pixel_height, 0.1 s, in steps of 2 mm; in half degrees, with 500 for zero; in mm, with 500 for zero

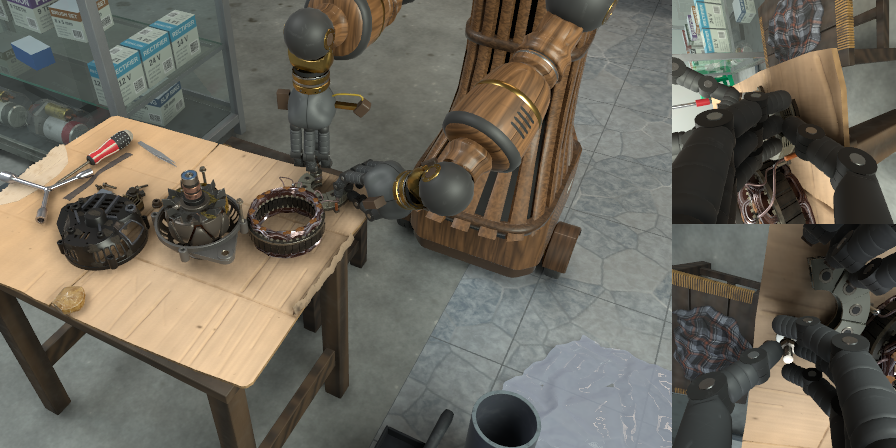R -50 691 918, 0 100 0, -17 0 -99, 8, tips 0 -10 144, 23 1 145, 0 15 147, -23 4 145. L 14 716 856, -55 54 64, 34 84 -42, 0, tips 0 7 144, 23 -4 146, 0 -7 147, -23 -7 147. Camera 1242, -1 68 74, 100 2 0

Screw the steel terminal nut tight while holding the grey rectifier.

R314158275500549500492t500506497i500500500m500493498r500500500 L352191262500500500500t500498500i500500500m500504499r500503499
